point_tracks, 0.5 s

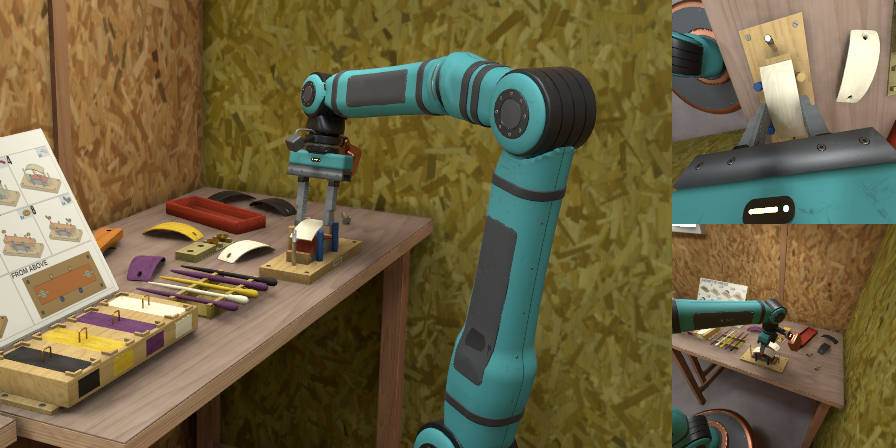R -40 -12 1897, -12 99 7, -91 -14 38, 43. Camera 590, 3 -96 -27
0: (321.0, 151.9, 1.889)
1: (329.0, 218.7, 1.885)
2: (297.9, 214.1, 1.909)

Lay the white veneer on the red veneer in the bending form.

0: (320.5, 165.8, 1.896)
1: (327.4, 232.2, 1.894)
2: (298.8, 227.8, 1.916)
